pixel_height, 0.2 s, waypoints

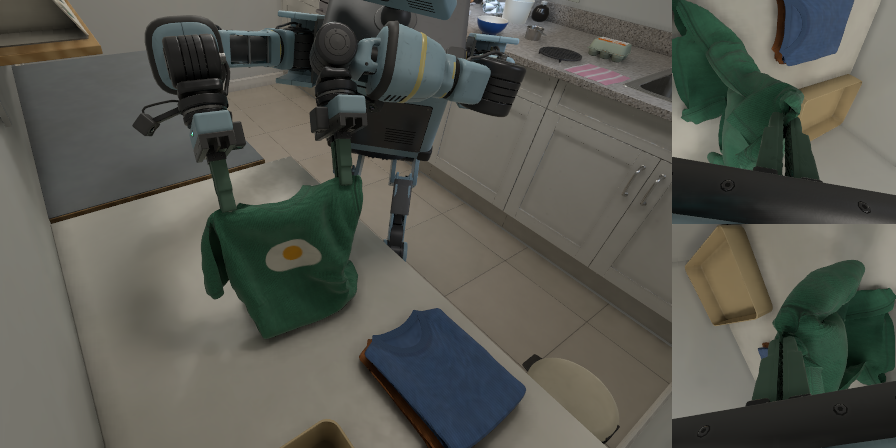R -137 368 469, 27 77 -58, -34 64 69, 2. L 36 370 553, 13 76 -63, 35 -63 -69, 5. Base. Camera 626, 4 65 76, 100 -6 0

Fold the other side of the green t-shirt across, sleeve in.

R223194278494502497498 L344170276494502497495 B500500500
